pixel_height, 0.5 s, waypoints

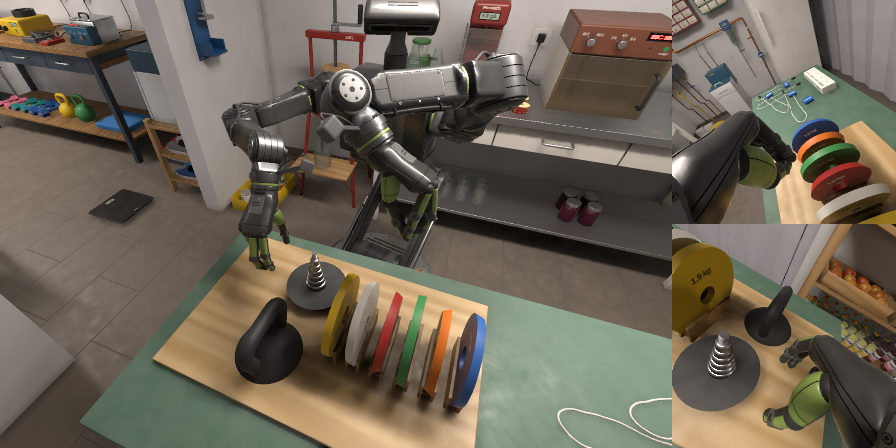R -135 537 503, 20 98 -5, -37 2 -93, 67, tips 15 7 125, 24 89 126, 6 89 125, -10 40 66, -21 39 59. L 108 359 378, 3 96 -29, -92 14 36, 0, tips 11 -43 122, 22 -49 125, 4 -52 126, -12 -51 121, -27 -53 109. Base. Camera 637, -1 67 74, 100 1 0

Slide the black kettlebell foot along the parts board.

R296254119482487453497t500500500i500497500m500496500r500500500l500500500 L405230279t501499500i499502499m501503499r500500500l500500500 B500500500
